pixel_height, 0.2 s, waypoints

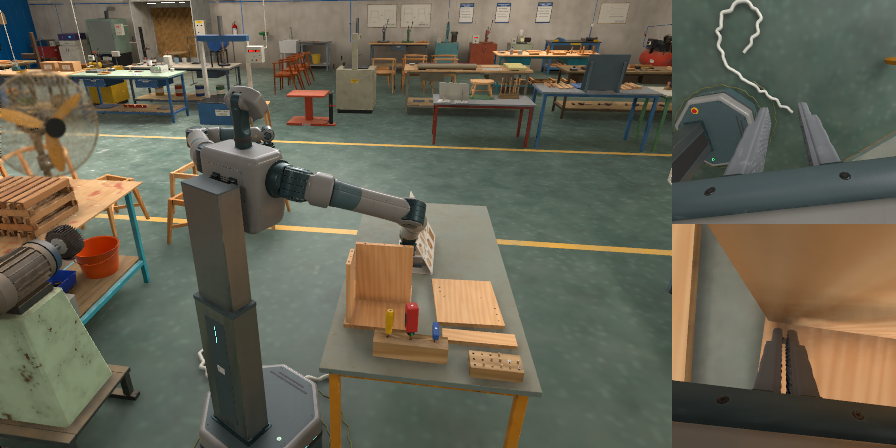R 291 1171 1712, -6 94 -34, -98 0 17, 6. L -353 866 2294, 0 100 0, 63 0 78, 36. Base. Camera 1220, -1 44 90, 100 1 0

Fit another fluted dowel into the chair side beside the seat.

R404292044500500500494 L270181354 B500500500
